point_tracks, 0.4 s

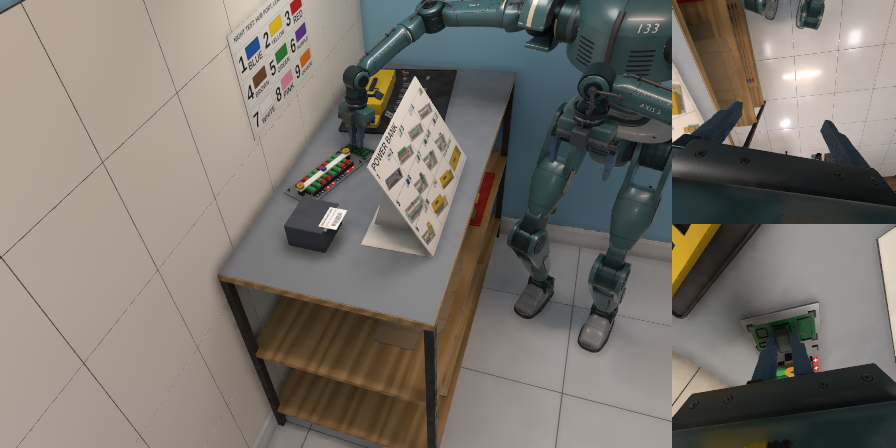R 65 -256 1741, 3 80 60, 73 39 -55, 19. L 546 -133 1252, 13 72 68, 74 38 -55, 110. Base. Camera 1044, -13 -72 -68
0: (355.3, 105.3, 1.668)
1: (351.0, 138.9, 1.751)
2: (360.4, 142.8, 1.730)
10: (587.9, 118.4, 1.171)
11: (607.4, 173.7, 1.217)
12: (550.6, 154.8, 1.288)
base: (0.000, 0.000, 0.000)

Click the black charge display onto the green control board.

0: (355.7, 107.7, 1.674)
1: (352.2, 141.4, 1.755)
2: (360.0, 144.6, 1.737)
